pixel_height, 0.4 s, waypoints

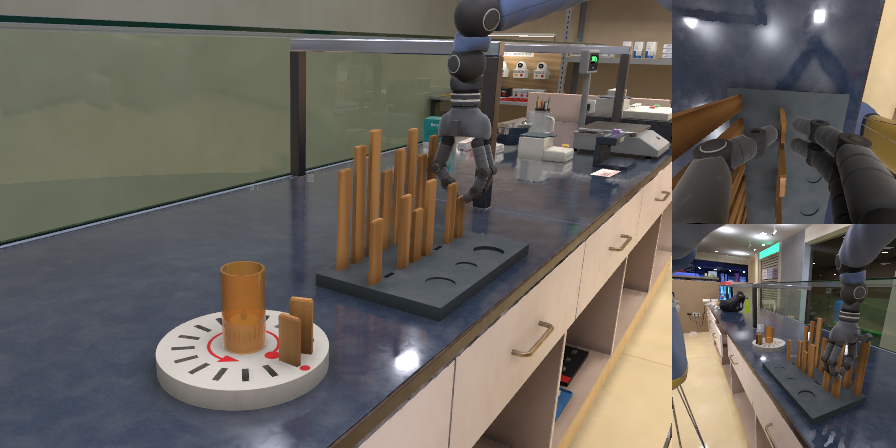R 274 296 1279, 3 100 -3, 81 -4 -59, 17, tips 0 -20 176, 15 19 178, -15 19 178. Base. Camera 423, 0 28 96, 100 -2 0

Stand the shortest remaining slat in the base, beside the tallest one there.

R461195115500499500497t500502499i500498500m500498500 B500500500
